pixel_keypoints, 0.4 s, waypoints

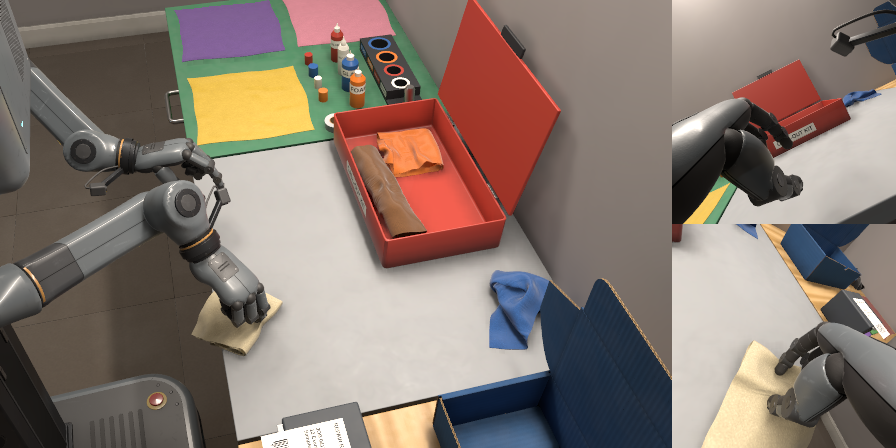R -152 146 1183, -1 69 72, 77 46 -44, 12, tips 17 27 123, 25 68 125, 6 44 74, -13 40 65. L -234 -66 1309, 66 59 46, -75 58 33, 20, tips 17 -21 124, 26 -72 125, 6 -44 75, -13 -40 66. Base. Camera 971, 1 -69 -72

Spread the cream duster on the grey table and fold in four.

R387572492388630495401651491t500500499i500501501m500500500r500500500 L321382500366453499378436501t500501500i500500500m500501500r500501499 B500500500
